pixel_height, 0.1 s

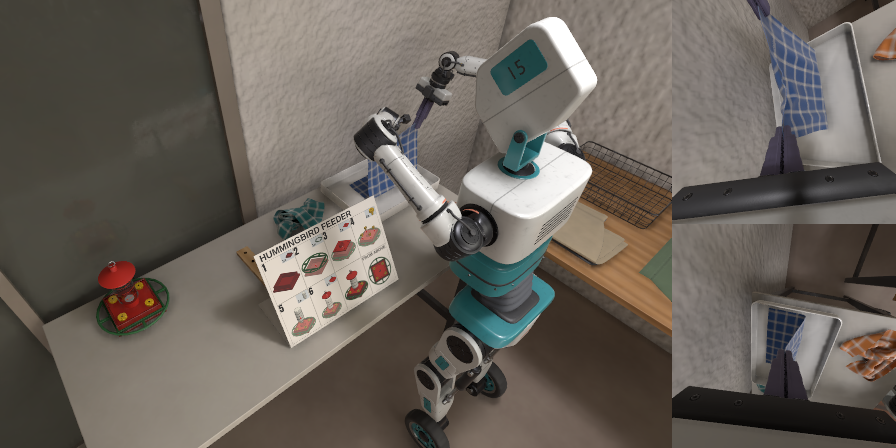R 312 874 1474, -33 94 -6, 62 17 -77, 2. L 131 887 1322, -9 81 58, 54 53 -65, 2. Base. Camera 1120, 0 69 72, 100 0 0

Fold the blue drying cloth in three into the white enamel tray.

R415125237505500505498 L371150222500500500499
